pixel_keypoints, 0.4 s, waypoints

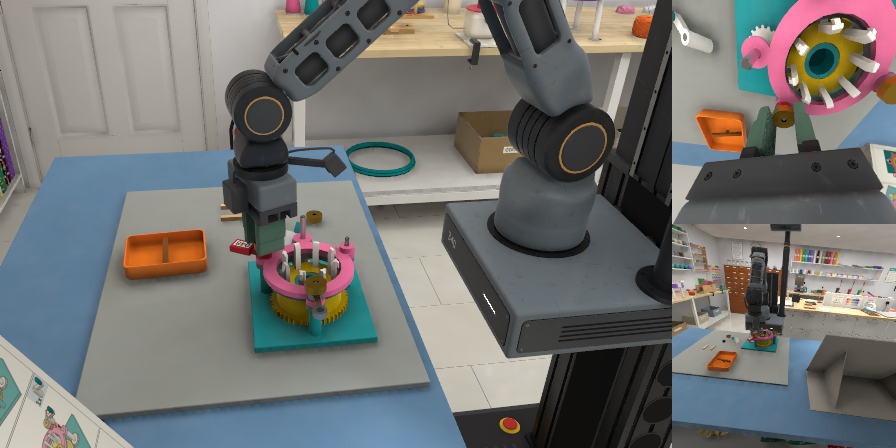R -97 18 863, -2 85 52, 53 45 -72, 25. Base. Camera 573, 3 -86 -52

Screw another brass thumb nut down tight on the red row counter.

R424399499419504505437536492
